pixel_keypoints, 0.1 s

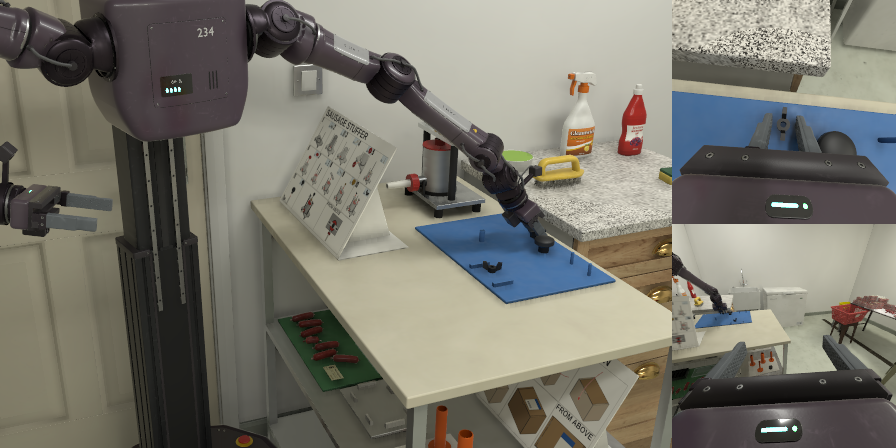R -387 -16 1288, 99 11 10, 7 28 -96, 110. L 508 23 1997, 57 64 52, 38 36 -85, 33. Base. Camera 821, 0 -92 -39

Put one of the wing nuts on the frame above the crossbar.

R187471500271468500253500500 L678466500703515505695509495 B500500500
